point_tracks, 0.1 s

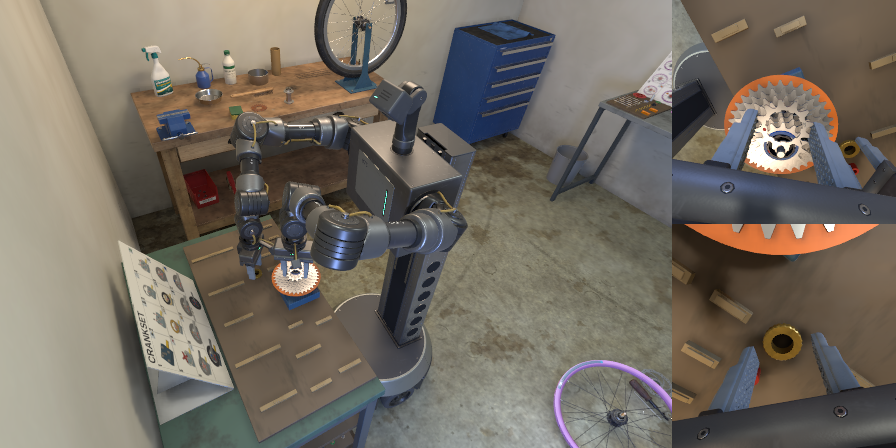R -271 151 1305, -4 73 68, -17 66 -73, 53. L -121 145 1161, -5 73 68, -100 -9 3, 51. Base. Camera 1905, 4 -73 -68
0: (250.5, 243.0, 1.224)
1: (257.7, 260.0, 1.332)
2: (250.6, 276.2, 1.279)
10: (293.4, 243.5, 1.080)
11: (282.7, 270.4, 1.162)
12: (306.3, 272.7, 1.160)
base: (0.000, 0.000, 0.000)

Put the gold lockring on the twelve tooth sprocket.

0: (250.7, 243.0, 1.224)
1: (257.8, 260.1, 1.332)
2: (250.7, 276.2, 1.279)
10: (293.5, 236.7, 1.099)
11: (285.0, 264.9, 1.179)
12: (304.1, 264.1, 1.184)
